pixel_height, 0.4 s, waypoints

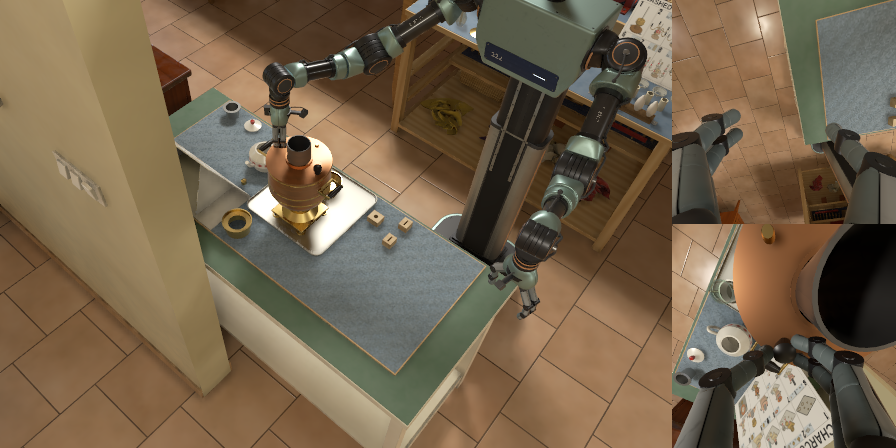R -122 1352 1354, 0 100 -1, -5 -1 -100, 19, tips 0 -19 147, 12 16 148, -12 17 148. L 468 1283 767, 0 100 -1, -57 1 82, 92, tips 0 55 145, 12 -55 146, -12 -54 147. Base. Camera 1664, 3 80 61, 100 -4 0

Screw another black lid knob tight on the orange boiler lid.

R280138311500507500483t500523489i500485492m500484492 L507295381500500500499t500500500i500500500m500499500 B500500500
